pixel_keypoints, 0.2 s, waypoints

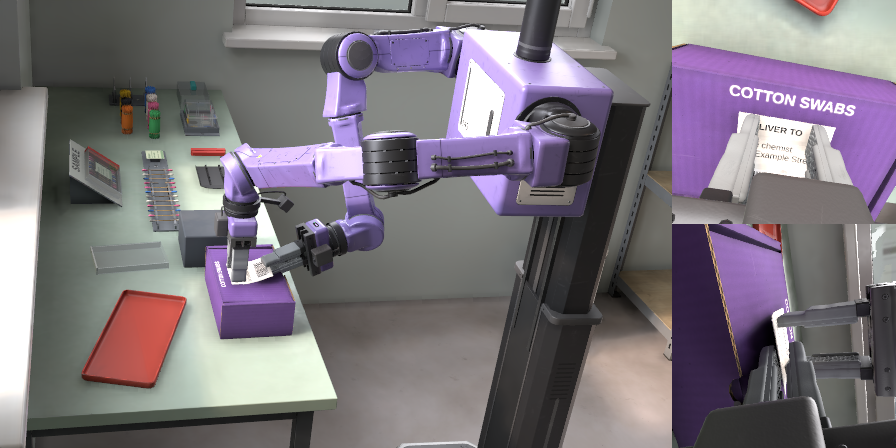R -127 78 1825, -88 34 -32, -13 -84 -53, 10. L -190 85 1812, -11 88 46, -24 -47 85, 40. Base. Camera 1011, 11 -88 -46

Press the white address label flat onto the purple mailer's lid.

R489527500435571501432548499 L405484501398557500403578502 B500500500
